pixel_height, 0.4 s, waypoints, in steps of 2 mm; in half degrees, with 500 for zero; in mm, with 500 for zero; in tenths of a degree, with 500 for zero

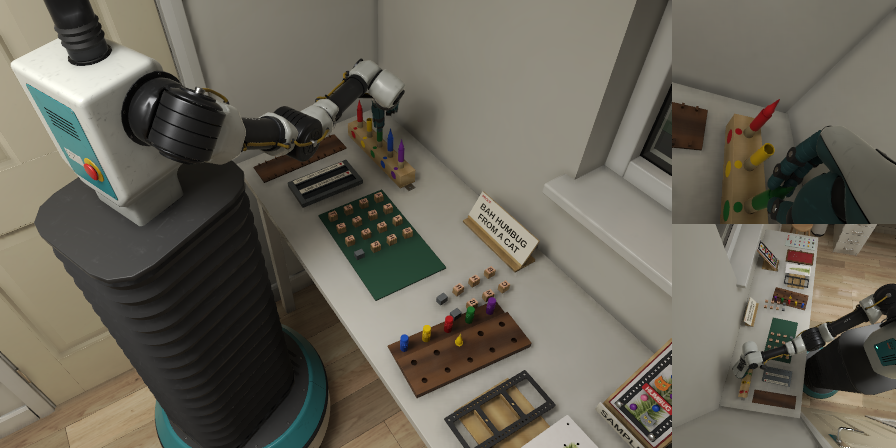R 59 968 1258, -1 100 3, 0 -3 100, 5, tips 15 35 124, 24 54 125, 6 56 124, -11 43 56, -22 42 51. Base. Camera 1850, -5 74 67, 100 7 0

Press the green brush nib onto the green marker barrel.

R379119451500500500522t500486500i500516500m500514500r500498502l500499502
